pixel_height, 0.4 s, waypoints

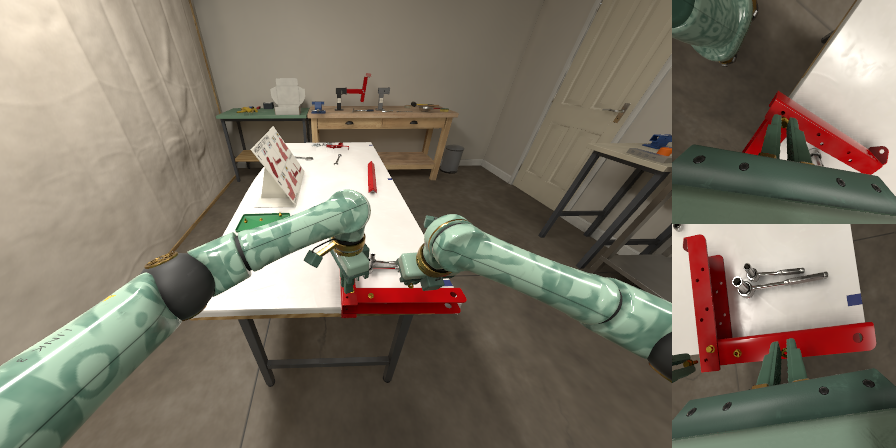R 182 421 365, -4 91 42, 99 0 10, 10. L 26 429 356, 1 100 0, -37 0 93, 10. Base. Head 0 35. Camera 531, 0 57 82, 100 0 0

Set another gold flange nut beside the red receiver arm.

R410279111500500500490 L346287090500500500491 B500500500
